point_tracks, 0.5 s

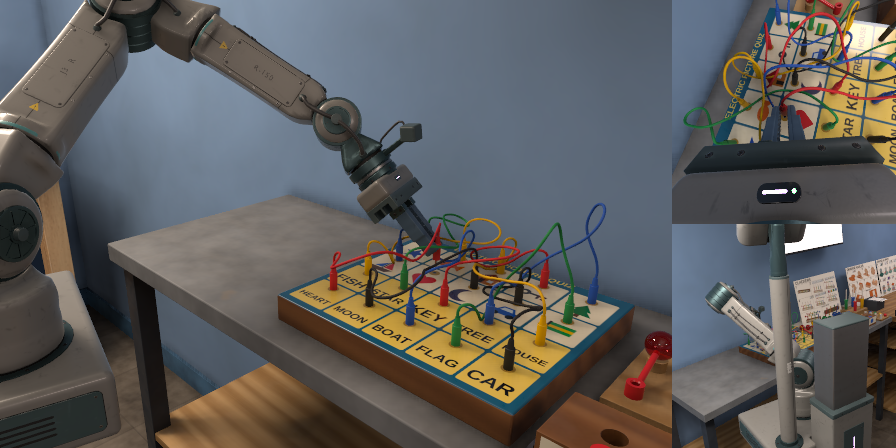R 139 30 847, 61 79 -3, -43 31 -85, 10. Base. Camera 1222, 0 -94 -34
0: (379.4, 178.8, 0.851)
1: (432.5, 239.9, 0.860)
2: (426.5, 246.7, 0.835)
base: (0.000, 0.000, 0.000)

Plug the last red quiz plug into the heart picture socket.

0: (378.0, 186.7, 0.856)
1: (429.8, 248.5, 0.861)
2: (425.7, 253.2, 0.844)
